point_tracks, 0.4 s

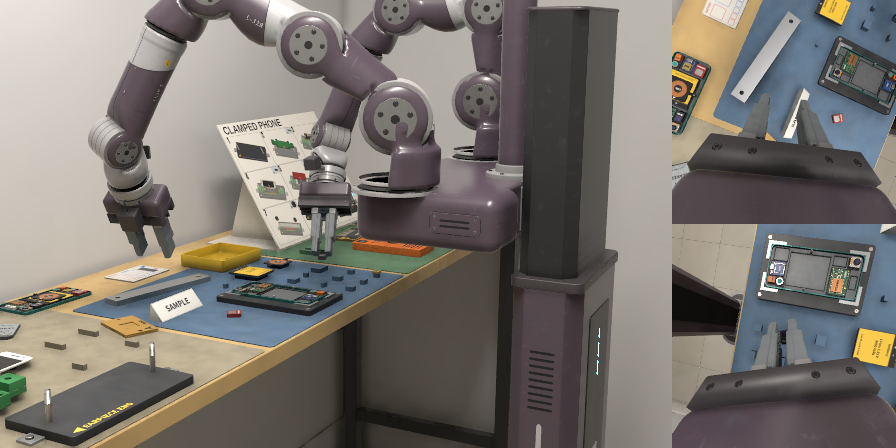R -25 44 1709, -7 93 -35, -99 -2 14, 13. L -301 38 1555, 13 71 69, 97 6 -24, 39. Base. Camera 455, 0 -98 -20
0: (325.7, 186.6, 1.752)
1: (330.1, 247.3, 1.707)
2: (312.2, 246.9, 1.712)
10: (133.6, 192.3, 1.472)
11: (170.0, 246.7, 1.548)
12: (137.3, 244.5, 1.562)
base: (0.000, 0.000, 0.000)

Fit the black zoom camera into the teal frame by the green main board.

0: (326.3, 186.5, 1.752)
1: (329.8, 247.1, 1.708)
2: (313.5, 246.7, 1.712)
10: (134.4, 191.8, 1.473)
11: (170.7, 246.3, 1.548)
12: (137.9, 244.0, 1.562)
base: (0.002, 0.016, 0.000)
